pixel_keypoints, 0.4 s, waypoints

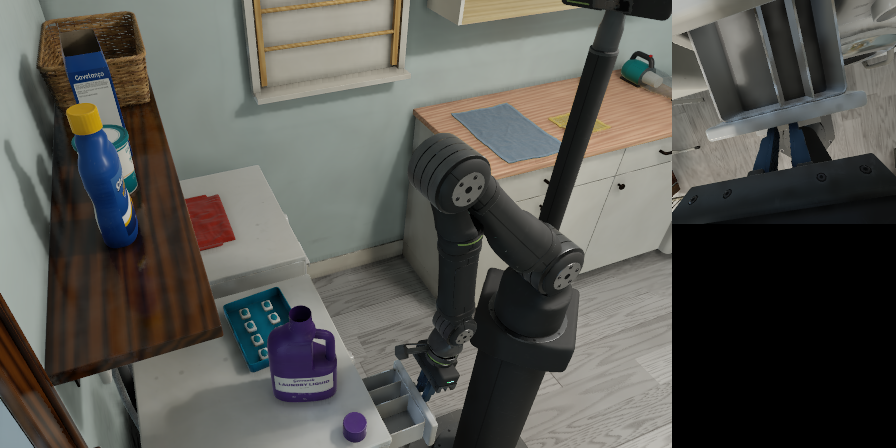R 200 387 1226, -20 81 55, -37 -58 73, 16. Camera 1779, 0 -78 -63

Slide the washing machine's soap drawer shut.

R569714480559778479551755483
